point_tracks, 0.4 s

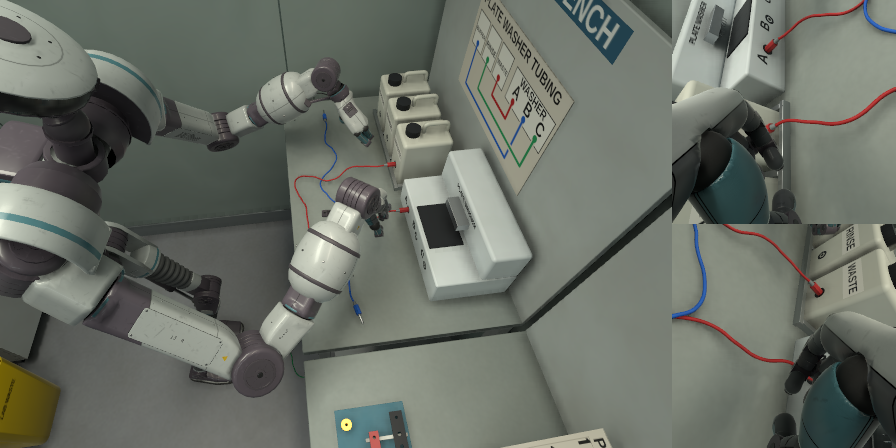R 138 4 1141, 37 67 65, 20 -74 65, 11, tips 24 36 133, 26 81 135, 9 54 93. L 86 -299 1348, 30 30 91, -58 -70 42, 12, tips 24 -36 133, 26 -81 135, 9 -55 93. Base. Camera 1894, -1 -56 -83
0: (369.2, 195.2, 1.064)
1: (381.2, 228.4, 1.131)
2: (382.6, 220.5, 1.151)
3: (0.024, 0.036, 0.133)
4: (0.026, 0.081, 0.135)
5: (0.009, 0.054, 0.093)
10: (350.9, 118.1, 1.239)
11: (357.2, 134.1, 1.354)
12: (362.7, 139.7, 1.341)
13: (0.024, -0.036, 0.133)
14: (0.026, -0.081, 0.135)
15: (0.009, -0.055, 0.093)
base: (0.000, 0.000, 0.000)

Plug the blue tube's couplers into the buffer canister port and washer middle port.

0: (364.7, 216.6, 1.025)
1: (371.7, 252.1, 1.090)
2: (377.6, 244.6, 1.106)
3: (0.024, 0.035, 0.134)
4: (0.026, 0.081, 0.136)
10: (342.9, 105.7, 1.275)
11: (343.6, 122.1, 1.393)
12: (351.7, 124.8, 1.386)
13: (0.024, -0.035, 0.134)
